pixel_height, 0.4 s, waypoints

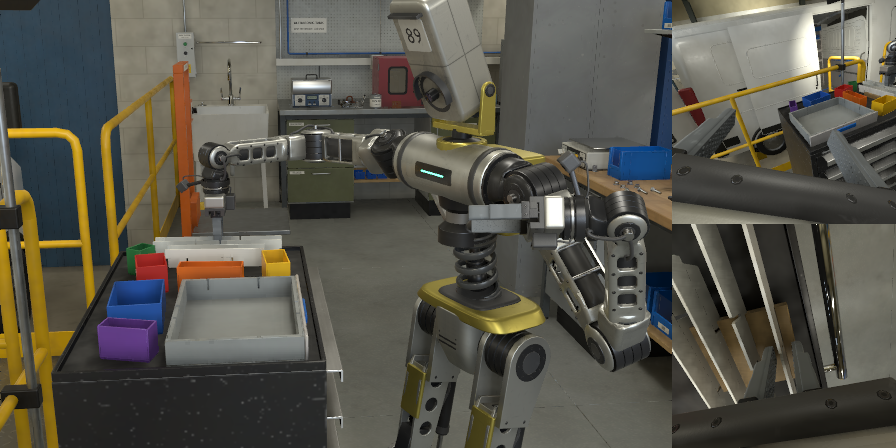R -291 539 1811, 1 100 1, -5 -1 100, 20. L 213 300 1108, -98 7 20, 21 41 89, 110. Base. Camera 586, 0 27 96, 100 0 0

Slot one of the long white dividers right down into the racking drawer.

R218240042500500500500 L477219286 B500500500
